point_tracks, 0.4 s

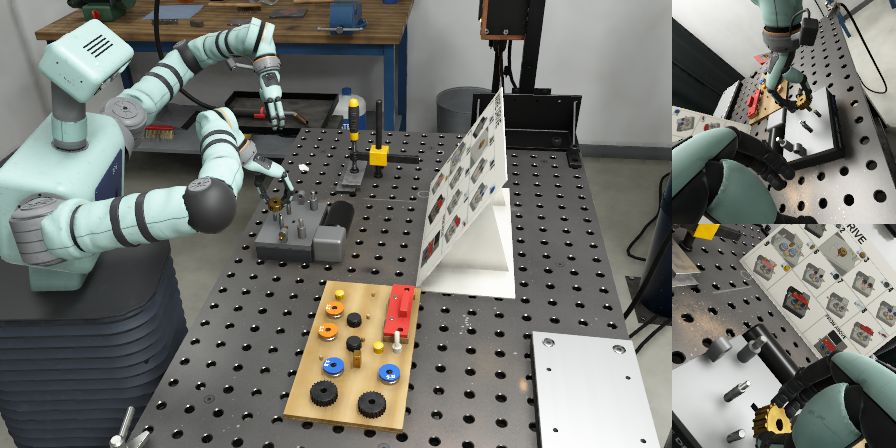R -132 -53 1365, 6 83 55, 99 0 -11, 21, tips 12 24 104, 17 56 105, 3 59 105. L -149 -243 1500, 5 83 55, -37 -50 79, 35, tips 13 -16 104, 18 -63 105, 3 -63 105. Camera 814, -5 -83 -55
0: (267.7, 149.0, 1.298)
1: (264.7, 198.5, 1.367)
2: (283.4, 198.5, 1.362)
3: (0.012, 0.024, 0.104)
4: (0.017, 0.056, 0.105)
5: (0.003, 0.059, 0.105)
10: (267.1, 72.6, 1.434)
11: (269.3, 116.9, 1.521)
12: (276.0, 125.4, 1.478)
13: (0.013, -0.016, 0.104)
14: (0.018, -0.063, 0.105)
15: (0.003, -0.063, 0.105)

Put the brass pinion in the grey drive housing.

0: (265.6, 153.4, 1.312)
1: (266.0, 202.2, 1.380)
2: (277.9, 202.3, 1.377)
3: (0.014, 0.039, 0.099)
4: (0.017, 0.044, 0.101)
5: (0.004, 0.054, 0.103)
10: (267.1, 72.6, 1.433)
11: (269.4, 117.0, 1.521)
12: (276.1, 125.5, 1.478)
13: (0.013, -0.015, 0.104)
